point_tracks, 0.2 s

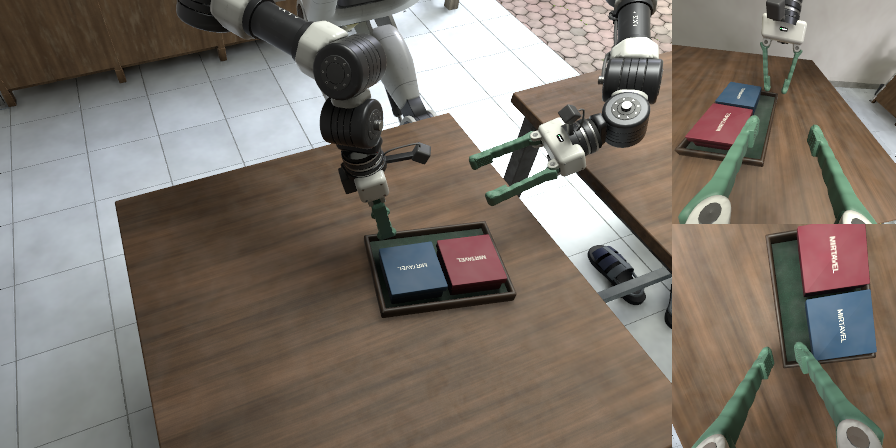R 85 -5 989, 25 58 77, 18 76 -63, 34. L 275 -84 992, -89 38 23, -16 -76 62, 77. Camera 825, 0 -63 -77
0: (368.5, 177.5, 0.896)
1: (378.4, 209.1, 1.006)
2: (385.3, 231.3, 0.972)
10: (549.8, 150.3, 0.964)
11: (476.6, 159.2, 1.023)
12: (494.4, 196.8, 0.962)

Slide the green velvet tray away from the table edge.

0: (367.9, 182.2, 0.906)
1: (377.7, 212.9, 1.016)
2: (384.6, 235.0, 0.982)
10: (554.6, 134.2, 0.968)
11: (478.0, 136.5, 1.039)
12: (502.9, 188.2, 0.954)
